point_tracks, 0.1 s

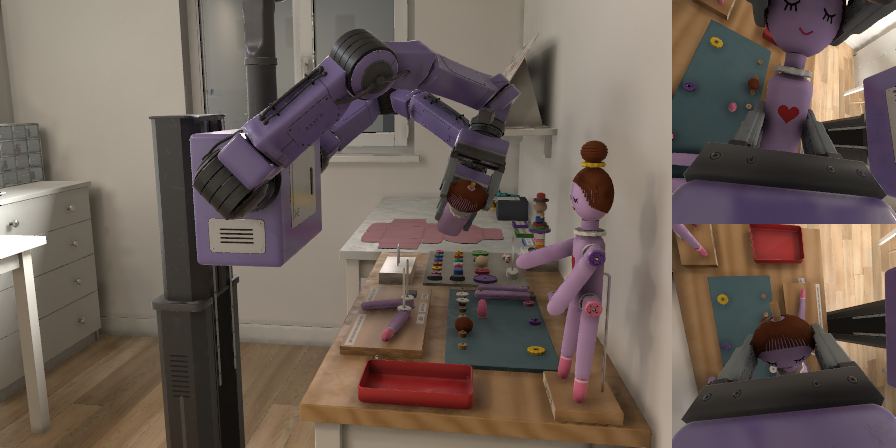R 247 -51 1186, -31 94 -17, -95 -30 8, 73. L 243 -13 1290, -36 77 -53, -93 -36 10, 51. Base. Camera 438, -2 -98 -19
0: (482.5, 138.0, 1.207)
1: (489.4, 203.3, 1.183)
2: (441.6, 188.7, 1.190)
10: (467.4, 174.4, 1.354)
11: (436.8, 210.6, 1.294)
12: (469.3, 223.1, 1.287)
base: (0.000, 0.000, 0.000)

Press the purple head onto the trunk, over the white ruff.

0: (480.5, 141.0, 1.219)
1: (484.3, 205.2, 1.198)
2: (442.1, 192.1, 1.204)
10: (467.4, 173.4, 1.349)
11: (439.2, 210.4, 1.288)
12: (467.3, 221.2, 1.282)
